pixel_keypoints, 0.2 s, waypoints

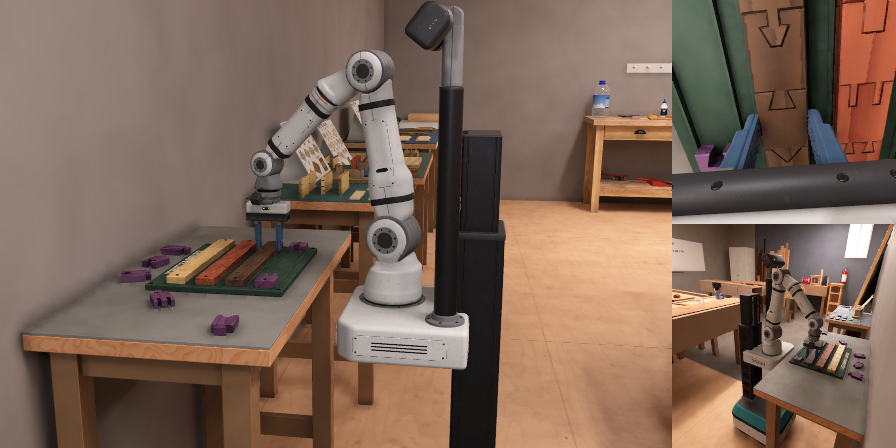R -179 59 1976, 0 98 21, -99 -4 17, 43. Base. Camera 505, 0 -98 -21

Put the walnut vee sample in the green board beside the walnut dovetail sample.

R432466500446532500419531500
